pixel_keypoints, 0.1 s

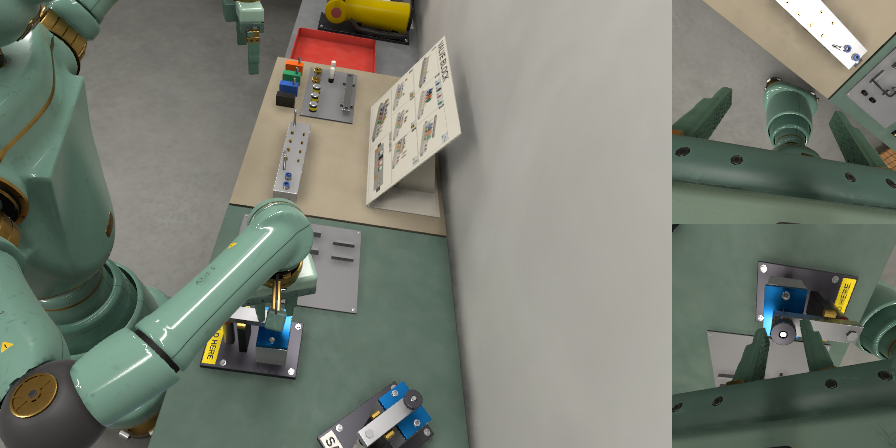R -100 142 707, -13 63 76, -95 14 -28, 36. L -193 -372 936, -13 63 76, 33 75 -57, 110. Base. Camera 1653, 13 -63 -76

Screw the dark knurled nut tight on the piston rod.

R441568500452612509426642490 L410160500 B500500500
